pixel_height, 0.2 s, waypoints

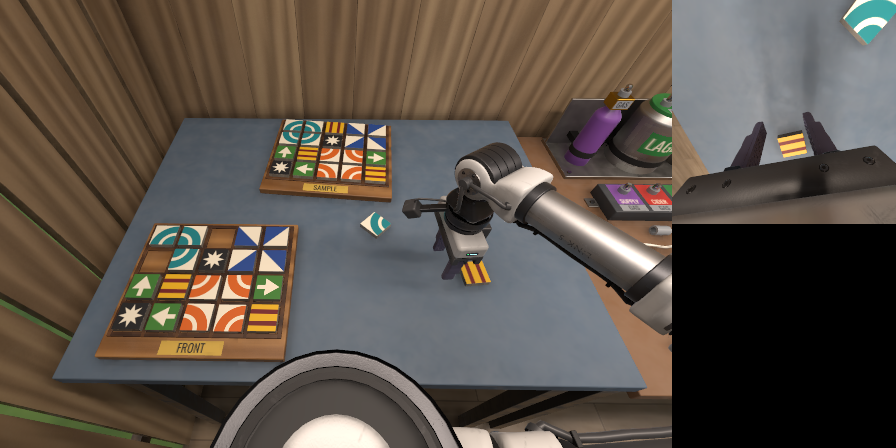R 204 527 327, 0 100 0, -7 0 100, 52. Base. Head 0 52. Camera 595, 0 79 62, 100 0 0

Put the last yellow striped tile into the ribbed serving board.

R466261053500499499500 B500500500
